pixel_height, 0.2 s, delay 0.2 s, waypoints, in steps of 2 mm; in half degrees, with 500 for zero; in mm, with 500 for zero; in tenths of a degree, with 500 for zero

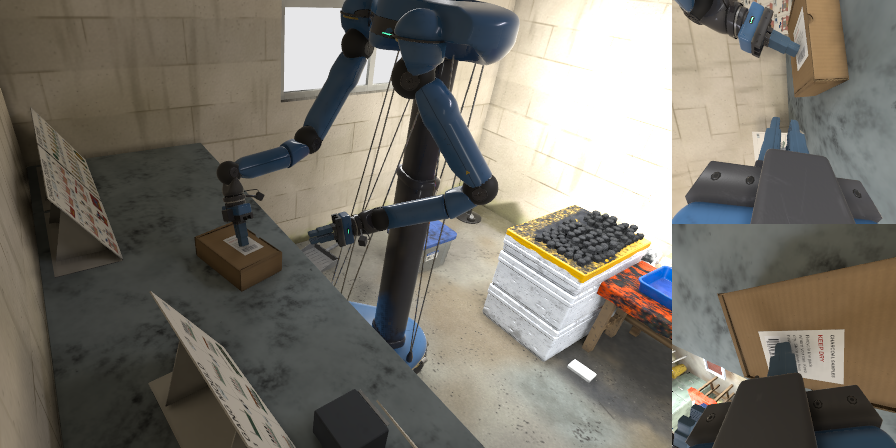R -237 810 1175, 23 91 -35, -70 40 59, 0. L -15 749 1136, -93 18 -31, 23 96 -13, 13. Base. Camera 1739, 4 52 85, 100 -8 0

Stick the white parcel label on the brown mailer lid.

R243241466501501500501 L312236495500500500500 B500500500
